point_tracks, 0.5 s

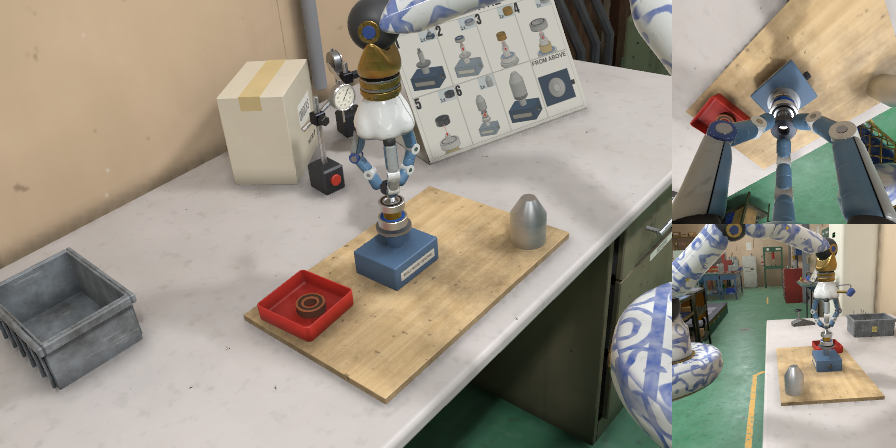R 83 -65 1144, 12 84 54, 91 12 -39, 24, tips 0 -20 146, 17 10 146, -18 10 146. Base. Camera 736, -12 -84 -53
0: (381.9, 110.6, 1.080)
1: (375.5, 180.1, 1.153)
2: (402.1, 182.8, 1.135)
3: (0.000, -0.020, 0.146)
4: (0.017, 0.010, 0.146)
5: (-0.018, 0.010, 0.146)
base: (0.000, 0.000, 0.000)

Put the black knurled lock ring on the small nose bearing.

0: (383.5, 118.6, 1.089)
1: (383.3, 186.0, 1.162)
2: (396.7, 191.5, 1.143)
3: (0.000, -0.010, 0.142)
4: (0.006, 0.004, 0.140)
5: (-0.006, 0.001, 0.140)
